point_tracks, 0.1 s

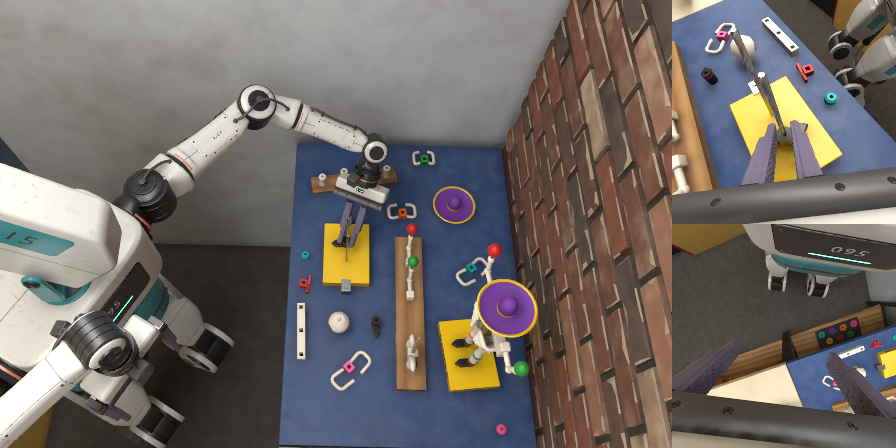R -328 271 1050, -1 44 90, 50 -77 38, 128. L 28 41 1561, -25 87 43, -92 -36 18, 20. Base. Camera 1474, 1 -44 -90
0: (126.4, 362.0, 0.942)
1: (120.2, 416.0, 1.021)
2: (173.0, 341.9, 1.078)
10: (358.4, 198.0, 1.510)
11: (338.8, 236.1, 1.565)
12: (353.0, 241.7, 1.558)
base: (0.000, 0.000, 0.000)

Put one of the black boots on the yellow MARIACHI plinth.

0: (126.5, 362.2, 0.943)
1: (120.2, 416.2, 1.022)
2: (173.0, 342.1, 1.079)
10: (358.7, 198.3, 1.510)
11: (336.7, 235.3, 1.567)
12: (355.8, 242.8, 1.557)
